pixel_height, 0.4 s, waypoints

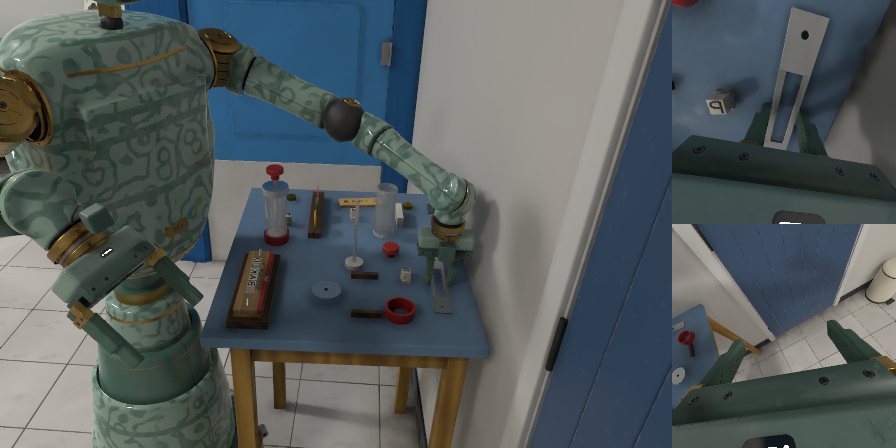R -194 450 514, 72 63 -28, -36 0 -93, 110. L 247 705 970, 0 100 1, 100 0 -6, 34. Base. Camera 717, 2 51 86, 100 -3 0

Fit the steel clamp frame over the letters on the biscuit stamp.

R164323267 L438268041500501500490 B500500500
